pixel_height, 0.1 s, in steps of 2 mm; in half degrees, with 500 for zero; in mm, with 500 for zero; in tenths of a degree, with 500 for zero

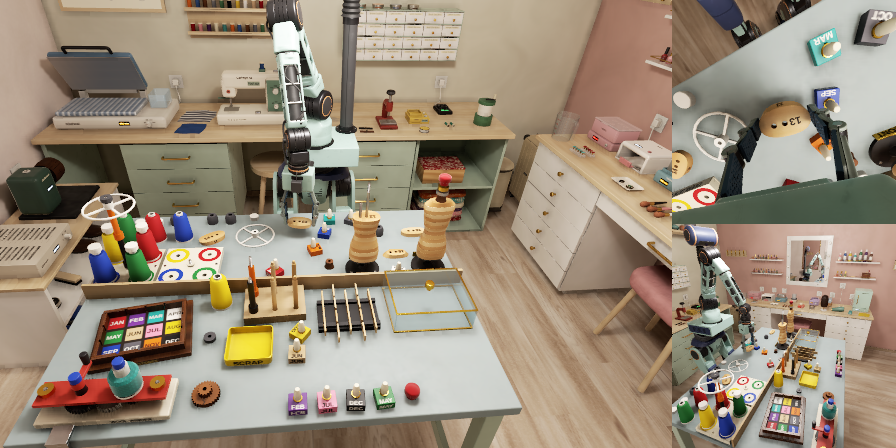R -99 761 1128, 0 100 0, 100 0 -9, 81. Base. Camera 1683, 2 57 82, 100 -3 0

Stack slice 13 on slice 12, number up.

R302207487501498500492 B500500500
